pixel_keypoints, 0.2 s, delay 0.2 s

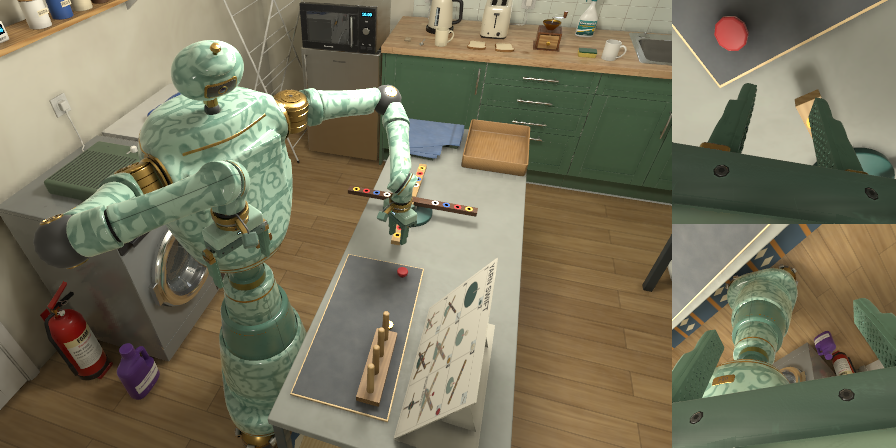R -193 85 965, 3 76 65, -69 49 -54, 110. L 197 37 1491, 3 75 66, -53 -55 64, 46. Base. Camera 1127, -3 -76 -65

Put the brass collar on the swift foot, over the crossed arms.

R396494499430536500380586500 L561509453549545453567560458 B500500500
